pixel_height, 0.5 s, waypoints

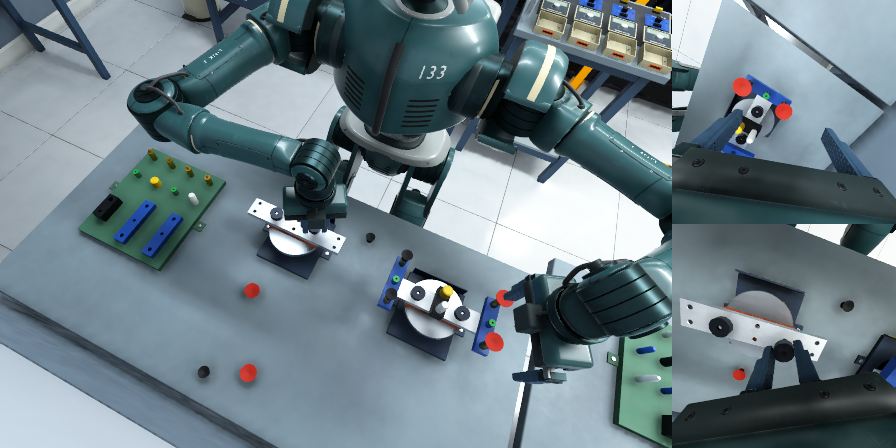R -7 637 323, 0 100 1, 100 0 8, 27. L 310 541 97, 1 100 1, -11 1 -99, 110. Base. Camera 757, 5 89 46, 100 -6 0

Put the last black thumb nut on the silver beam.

R314228109500500499488
